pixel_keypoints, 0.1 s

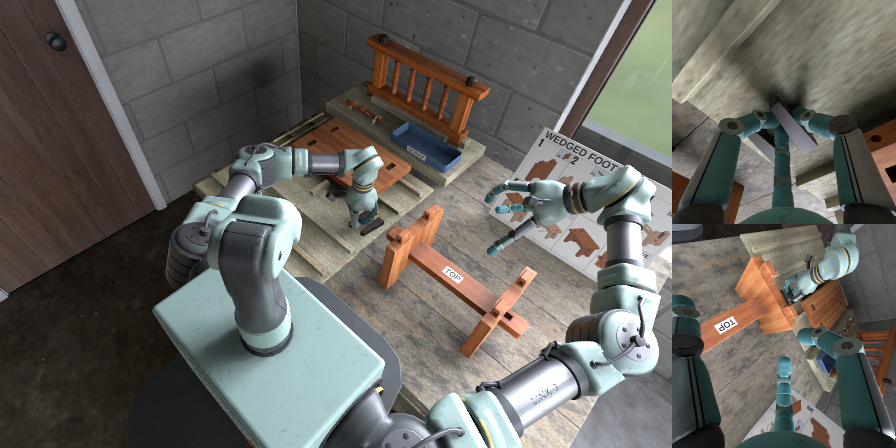R 353 -31 899, -65 11 75, 30 -88 38, 87, tips 0 -102 136, 23 13 147, -22 13 146. L 69 -10 1245, -3 63 78, -59 -64 49, 14, tips 0 20 147, 9 -9 144, -10 -9 144. Base. Camera 1790, 2 -63 -78

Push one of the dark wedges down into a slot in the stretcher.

R714465500654511499661445502t500501501i500500500m500500500 L526440474521479473525485478t500486494i500510497m500510498 B500500500
